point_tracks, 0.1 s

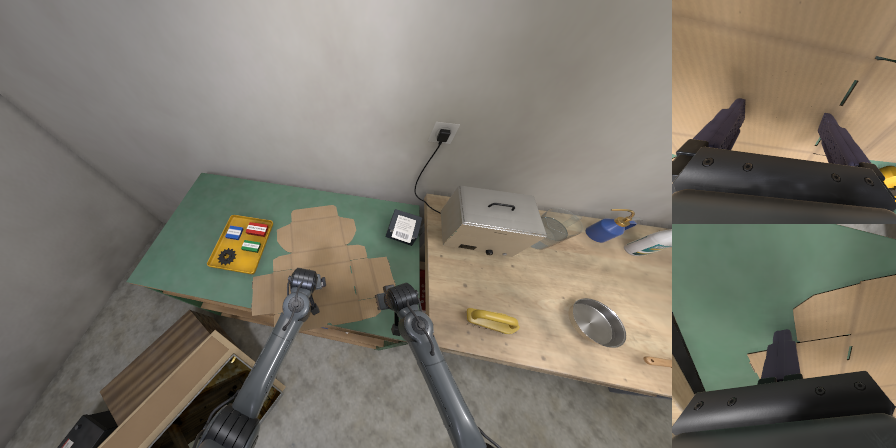R 178 282 817, -3 37 93, -99 14 -8, 0. L -101 236 860, -4 32 95, -99 14 -8, 94. Base. Camera 875, 0 -52 -85
0: (392.6, 298.5, 0.706)
1: (386.4, 299.9, 0.818)
2: (381.1, 300.8, 0.817)
10: (305.8, 282.2, 0.746)
11: (293.7, 287.0, 0.855)
12: (323.3, 282.1, 0.865)
base: (0.000, 0.000, 0.000)

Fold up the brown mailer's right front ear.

0: (392.0, 299.5, 0.713)
1: (386.0, 300.7, 0.826)
2: (380.7, 301.6, 0.824)
10: (305.9, 283.7, 0.750)
11: (293.8, 288.4, 0.858)
12: (323.3, 283.6, 0.868)
